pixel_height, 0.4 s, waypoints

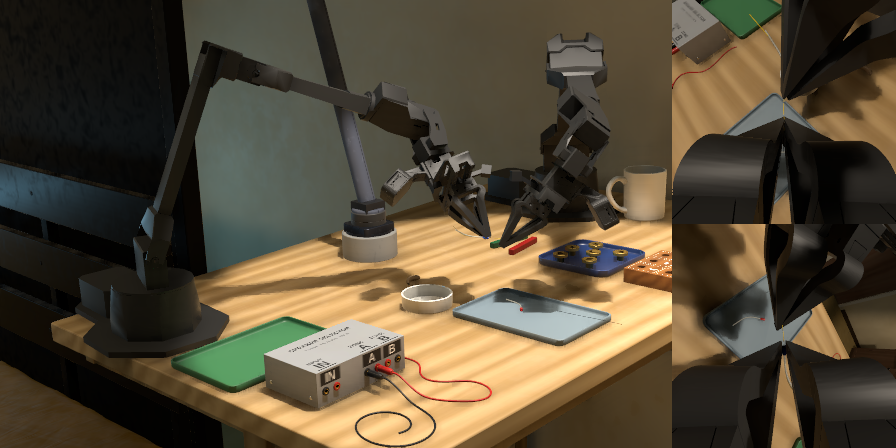R 198 444 1514, 37 74 -56, 5 -62 -78, 3. L 234 460 1507, -63 77 -9, 3 14 99, 0. Camera 565, -1 27 96, 100 6 0

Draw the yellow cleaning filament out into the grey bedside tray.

R482231121500500500497 L511241104500500500500
